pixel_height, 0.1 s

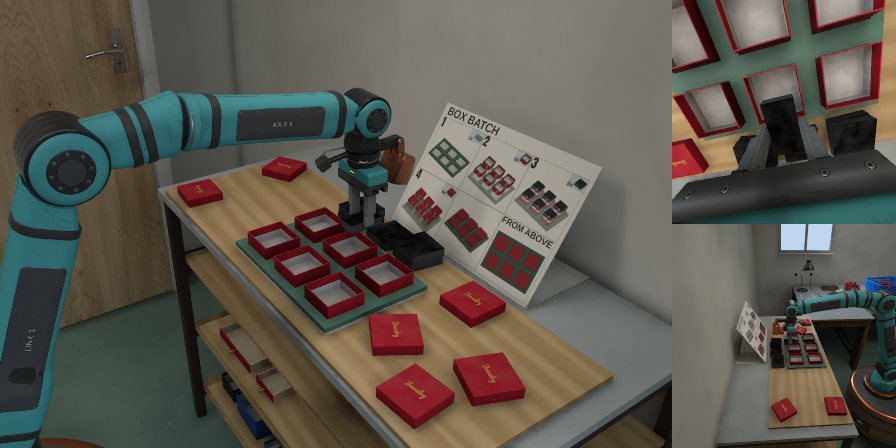R 53 670 1188, 0 100 0, -55 0 84, 40. Camera 780, 0 50 86, 100 0 0

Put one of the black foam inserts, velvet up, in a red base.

R349225097500499500496
